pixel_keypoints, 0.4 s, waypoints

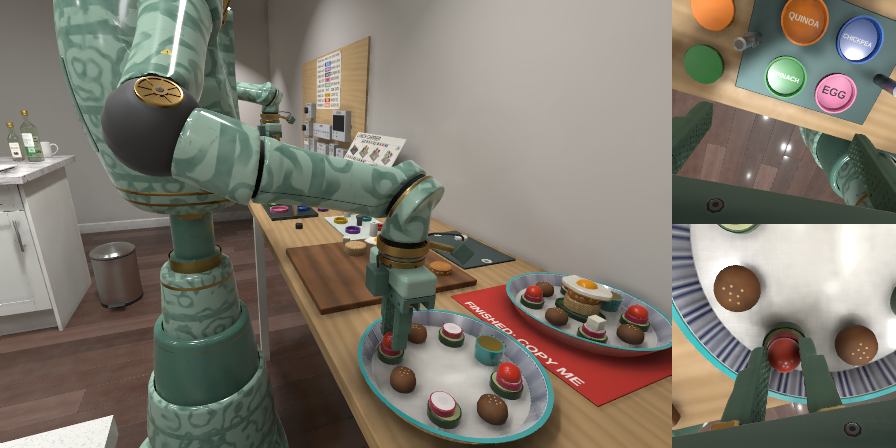R 86 163 498, -3 95 32, 30 31 -90, 25. L -233 -243 1228, -2 95 32, 44 29 -85, 110. Base. Camera 357, 2 -95 -32

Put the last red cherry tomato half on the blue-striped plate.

R564549500548642513565679486 L434348500 B500500500
